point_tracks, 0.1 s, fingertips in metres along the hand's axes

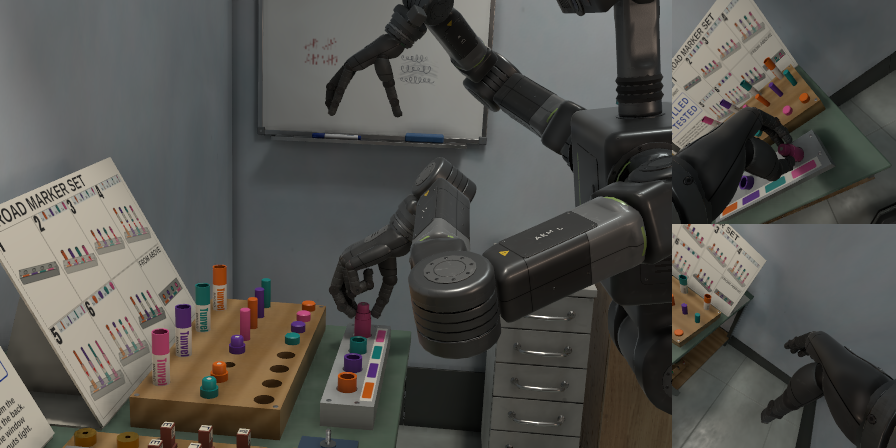R 52 -206 1591, -2 97 24, -100 -4 7, 96, tips 15 -12 123, 21 106 124, 4 106 125, -13 107 122, -28 104 102. L 43 127 1330, -5 97 25, 99 8 -12, 20, tips 13 -29 124, 23 -63 125, 5 -65 125, -10 -43 56, -22 -42 51. Base. Camera 481, 3 -97 -24
0: (365.8, 41.0, 1.562)
1: (395.9, 109.8, 1.587)
2: (331.7, 107.7, 1.595)
3 thumb: (0.015, -0.012, 0.123)
4 index: (0.021, 0.106, 0.124)
5 middle: (0.004, 0.106, 0.125)
6 ring: (-0.013, 0.107, 0.122)
7 little: (-0.028, 0.104, 0.102)
10: (367.9, 230.1, 1.300)
11: (376.4, 308.0, 1.328)
12: (350.2, 305.6, 1.333)
13 thumb: (0.013, -0.029, 0.124)
14 index: (0.023, -0.063, 0.125)
15 middle: (0.005, -0.065, 0.125)
16 ring: (-0.010, -0.043, 0.056)
17 little: (-0.022, -0.042, 0.051)
base: (0.000, 0.000, 0.000)

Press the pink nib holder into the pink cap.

0: (366.0, 41.0, 1.562)
1: (396.0, 109.9, 1.587)
2: (331.8, 107.7, 1.595)
10: (362.0, 208.1, 1.279)
11: (374.4, 288.0, 1.307)
12: (340.6, 284.9, 1.313)
13 thumb: (0.014, -0.023, 0.124)
14 index: (0.024, -0.069, 0.125)
15 middle: (0.005, -0.070, 0.125)
16 ring: (-0.010, -0.043, 0.060)
17 little: (-0.021, -0.039, 0.054)
